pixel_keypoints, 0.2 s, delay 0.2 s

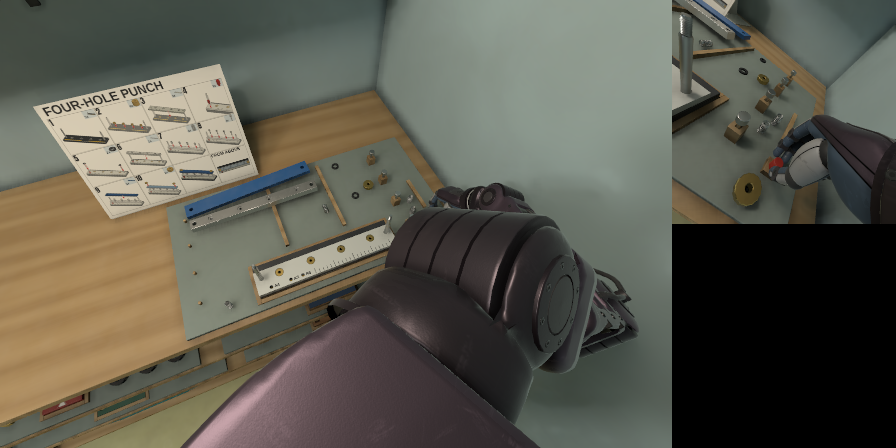R 265 -26 790, -9 53 84, -38 -80 46, 11, tips 13 27 105, 20 51 106, 5 51 105, -9 34 55, -18 33 50. Base. Head -48 60. Camera 718, 0 -50 -87

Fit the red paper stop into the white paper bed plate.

R617443506600490509597481502t501508497i500495498m500496498r500500499l500500499 E501500
